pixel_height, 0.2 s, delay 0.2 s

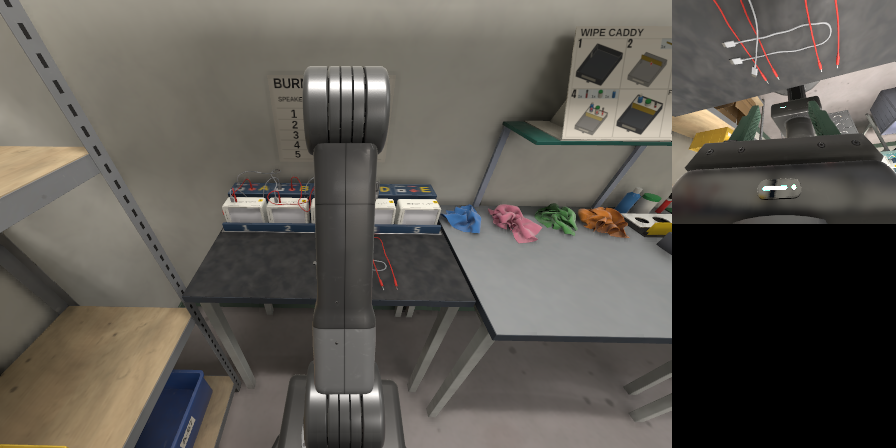R 54 437 570, -9 91 -41, 97 -1 -23, 69. Base. Head 3 38. Camera 623, 0 62 79, 100 0 0

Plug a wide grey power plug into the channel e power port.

R341233133479522507452 B500500500
